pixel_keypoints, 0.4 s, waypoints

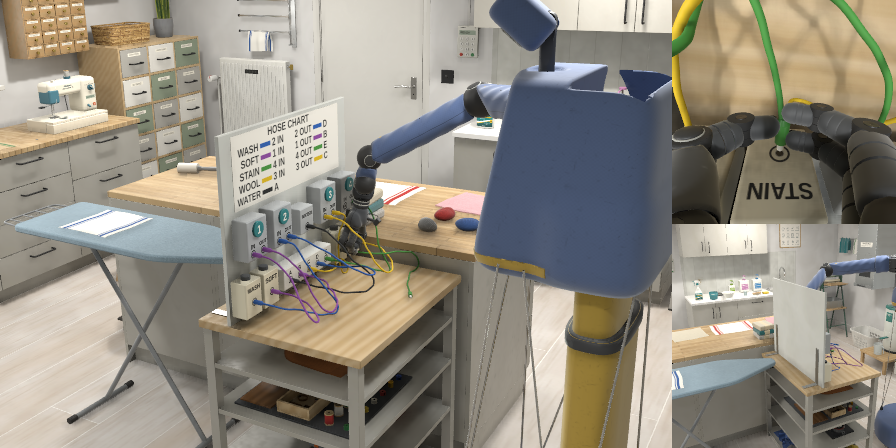R 57 100 3016, -17 92 35, -49 23 -84, 3, tips 0 -16 159, 15 7 161, -15 13 161. Base. Camera 1134, -2 -95 -32

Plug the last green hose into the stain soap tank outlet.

R517493502512538500511540504t500509495i500492495m500493496 B500500500
